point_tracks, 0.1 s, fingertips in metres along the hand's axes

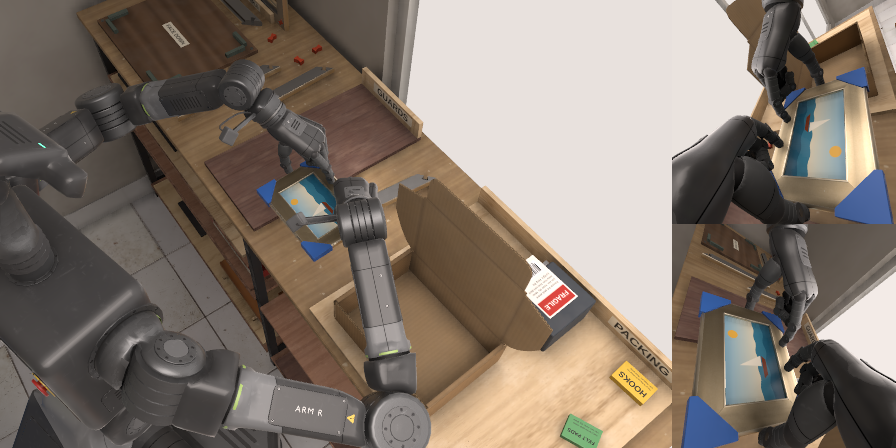R 18 -14 1206, 0 42 91, -6 -91 42, 52, tips 15 1 124, 15 92 125, 6 44 74, -10 40 66, -21 39 59. L -52 -99 1263, 15 59 79, -91 -23 34, 52, tips 15 -1 124, 15 -92 125, 6 -43 75, -10 -40 66, -22 -39 59. Base. Camera 1158, 0 -55 -83
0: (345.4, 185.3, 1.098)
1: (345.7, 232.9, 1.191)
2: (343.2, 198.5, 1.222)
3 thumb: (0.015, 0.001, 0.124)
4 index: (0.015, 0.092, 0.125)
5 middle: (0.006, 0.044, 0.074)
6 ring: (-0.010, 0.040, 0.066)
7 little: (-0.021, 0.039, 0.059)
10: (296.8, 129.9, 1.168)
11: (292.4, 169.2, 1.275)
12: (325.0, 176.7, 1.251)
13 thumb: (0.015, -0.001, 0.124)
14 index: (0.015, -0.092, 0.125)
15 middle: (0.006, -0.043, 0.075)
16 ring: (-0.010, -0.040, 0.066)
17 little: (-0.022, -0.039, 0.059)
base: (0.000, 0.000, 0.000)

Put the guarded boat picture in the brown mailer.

0: (342.0, 181.1, 1.100)
1: (342.0, 225.0, 1.198)
2: (340.3, 197.9, 1.221)
3 thumb: (0.025, 0.020, 0.124)
5 middle: (0.007, 0.044, 0.075)
7 little: (-0.021, 0.039, 0.060)
10: (296.0, 129.4, 1.168)
11: (295.4, 170.2, 1.272)
12: (321.3, 175.8, 1.252)
13 thumb: (0.025, -0.022, 0.124)
15 middle: (0.006, -0.043, 0.074)
17 little: (-0.021, -0.039, 0.059)
base: (-0.003, -0.016, 0.000)
